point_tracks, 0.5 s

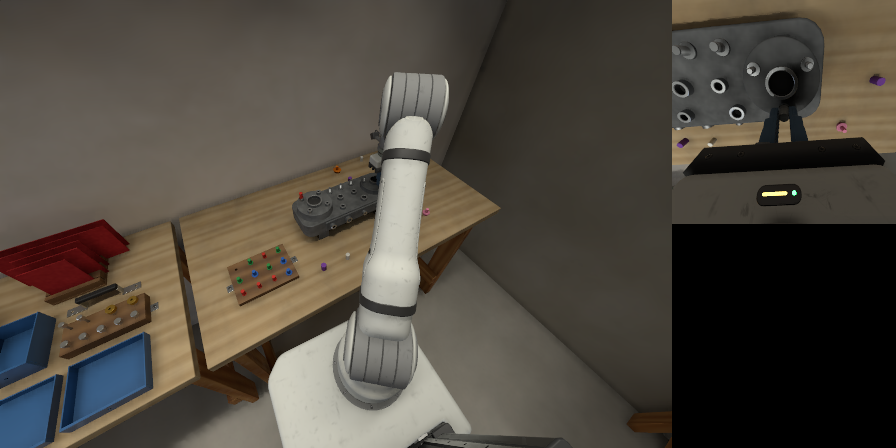R 173 -160 901, 0 65 76, 87 -38 33, 14. Base. Head -26 49. Camera 725, 0 -65 -76
0: (385.9, 153.0, 0.810)
1: (377.1, 182.2, 0.896)
2: (384.3, 179.3, 0.907)
base: (0.000, 0.000, 0.000)
head: (-0.452, 0.862)

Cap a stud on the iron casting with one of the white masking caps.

0: (386.0, 152.0, 0.809)
1: (378.2, 181.2, 0.896)
2: (383.4, 179.1, 0.904)
